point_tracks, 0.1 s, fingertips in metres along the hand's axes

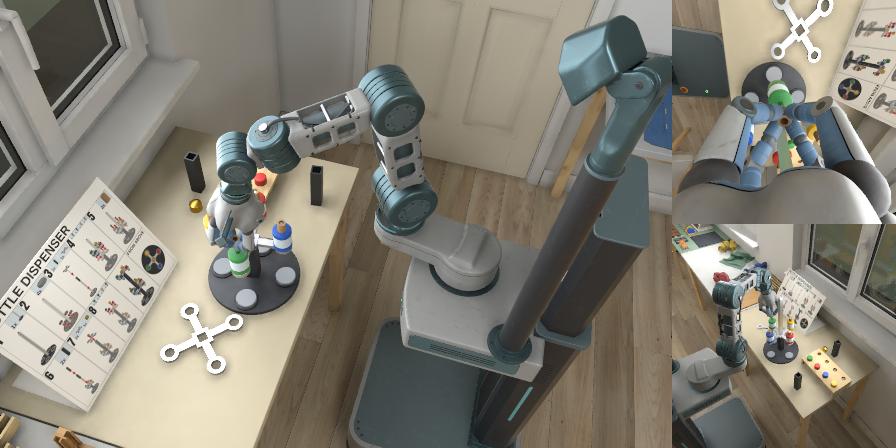R -212 31 1268, -14 56 82, -57 -72 39, 11, tips 0 -15 156, 15 0 156, 0 16 156, -15 0 156. Base. Camera 1281, 2 -62 -78
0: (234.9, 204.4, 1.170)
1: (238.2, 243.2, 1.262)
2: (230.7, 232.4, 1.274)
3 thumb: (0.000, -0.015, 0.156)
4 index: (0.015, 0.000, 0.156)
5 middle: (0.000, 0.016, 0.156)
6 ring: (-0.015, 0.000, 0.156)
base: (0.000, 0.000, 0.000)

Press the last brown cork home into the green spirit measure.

0: (232.8, 203.7, 1.176)
1: (237.1, 241.9, 1.268)
2: (232.3, 235.2, 1.277)
3 thumb: (0.000, 0.006, 0.144)
4 index: (-0.020, -0.001, 0.130)
5 middle: (0.000, -0.019, 0.131)
6 ring: (0.019, -0.001, 0.131)
